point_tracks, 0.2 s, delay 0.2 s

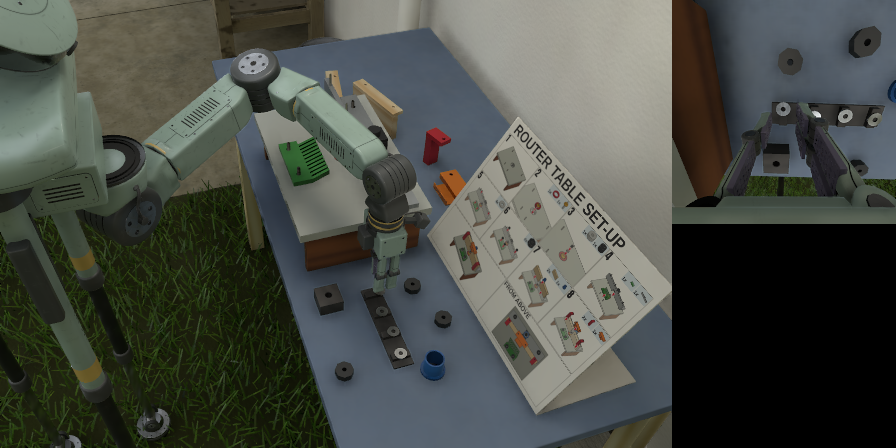R 87 98 1259, -1 70 71, 32 67 -66, 31. Base. Camera 1030, 1 -70 -71
0: (383.7, 230.4, 1.174)
1: (375.0, 264.0, 1.276)
2: (384.7, 283.0, 1.242)
base: (0.000, 0.000, 0.000)

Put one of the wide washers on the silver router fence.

0: (383.4, 231.9, 1.179)
1: (374.9, 265.3, 1.281)
2: (384.5, 284.3, 1.247)
